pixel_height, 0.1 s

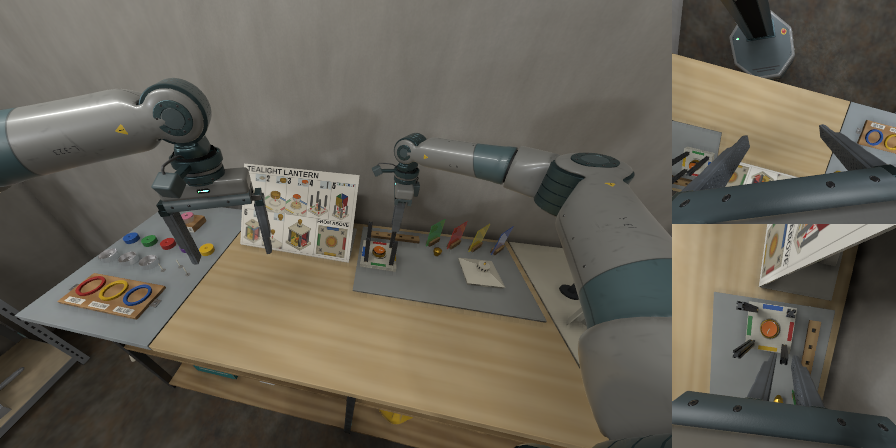R 201 485 611, 0 100 0, 19 0 98, 28. L -208 332 333, 0 100 0, -98 0 -21, 128. Base. Camera 613, 0 62 78, 100 0 0

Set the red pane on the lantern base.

R399217155500496500500 L232250281500500500500 B500500500
